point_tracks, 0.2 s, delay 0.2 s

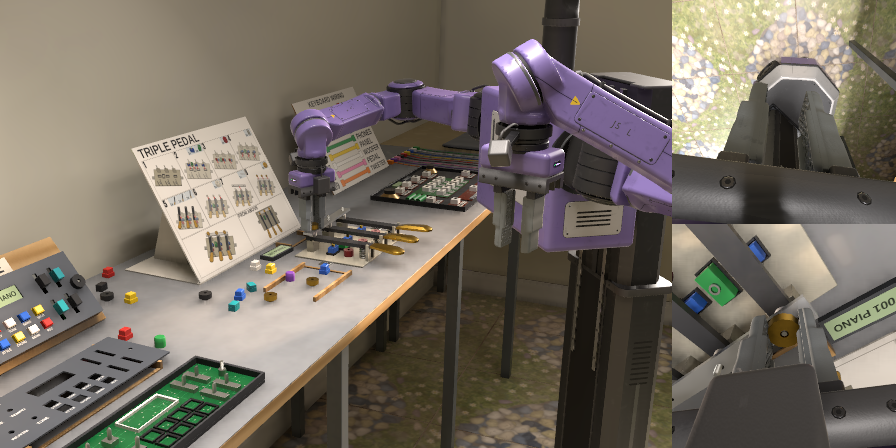R -52 0 1798, 0 95 30, -79 19 -59, 24. L 236 20 1057, 0 95 30, -76 -19 62, 27. Base. Camera 597, 0 -96 -30
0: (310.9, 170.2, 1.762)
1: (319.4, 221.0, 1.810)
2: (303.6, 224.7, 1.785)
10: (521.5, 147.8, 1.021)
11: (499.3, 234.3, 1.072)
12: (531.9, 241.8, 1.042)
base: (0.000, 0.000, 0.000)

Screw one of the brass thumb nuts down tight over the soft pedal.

0: (310.8, 170.3, 1.762)
1: (321.6, 220.7, 1.813)
2: (301.2, 225.1, 1.782)
10: (521.4, 147.9, 1.021)
11: (499.2, 234.4, 1.072)
12: (531.8, 241.9, 1.042)
